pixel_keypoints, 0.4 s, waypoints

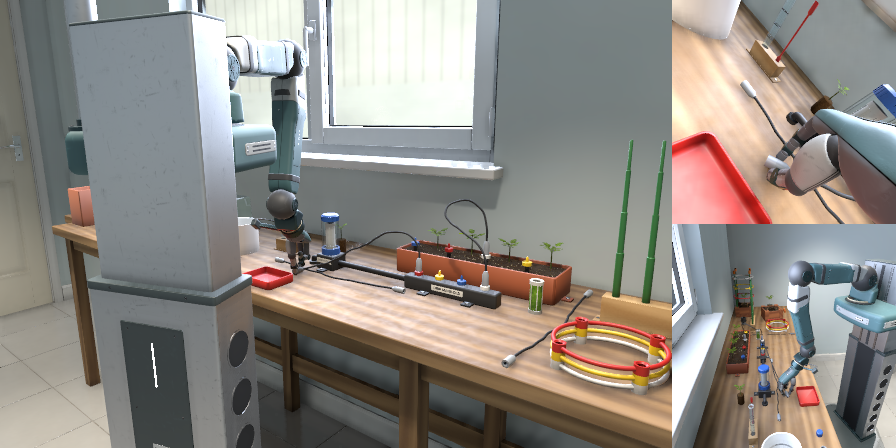R -106 126 1453, -1 97 24, 40 -21 89, 4, tips 15 33 124, 16 61 125, 6 43 73. Base. Camera 459, -2 -98 -22

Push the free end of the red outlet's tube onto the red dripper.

R467506492461566505465564498t500502500i500500500m500500500 B500500500
